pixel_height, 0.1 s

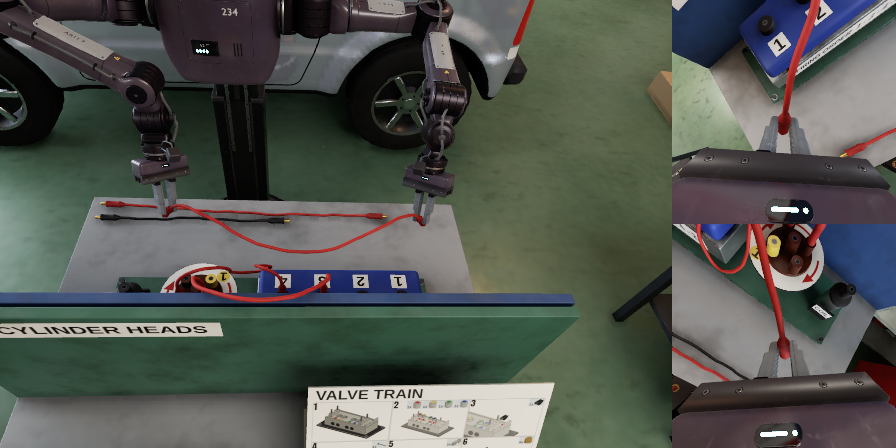R -323 825 676, 7 88 -46, -73 -27 -63, 15. L 282 834 697, -3 88 -47, -79 27 55, 15. Base. Camera 1001, 7 78 62, 100 -8 0

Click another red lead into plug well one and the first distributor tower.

R175212196485516480485 L418223185483484518485 B500500500
